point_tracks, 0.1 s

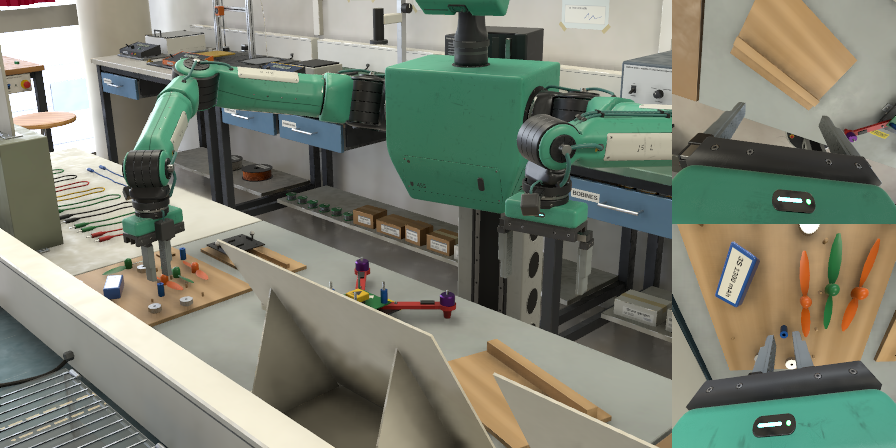R -346 93 1644, 4 94 33, 66 -27 70, 25. L 312 80 1270, 4 94 33, -79 -17 58, 110. Base. Camera 680, -4 -94 -33
0: (151.3, 212.6, 1.604)
1: (148.5, 274.5, 1.628)
2: (167.2, 267.2, 1.660)
10: (545.1, 200.1, 1.231)
11: (502.6, 267.2, 1.308)
12: (583.4, 285.1, 1.232)
base: (0.000, 0.000, 0.000)

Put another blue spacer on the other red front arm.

0: (151.3, 214.5, 1.605)
1: (148.5, 276.3, 1.629)
2: (167.2, 269.0, 1.661)
10: (545.0, 200.0, 1.231)
11: (502.5, 267.1, 1.308)
12: (583.3, 285.0, 1.232)
